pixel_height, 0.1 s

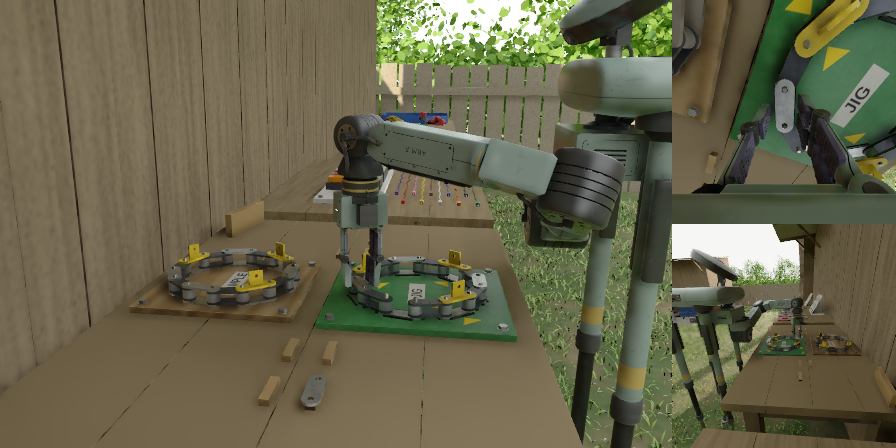R 42 351 1010, 0 100 0, 96 0 28, 34. Base. Camera 412, 0 25 97, 100 0 0

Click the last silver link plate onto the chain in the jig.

R356269078500504500500 B500500500
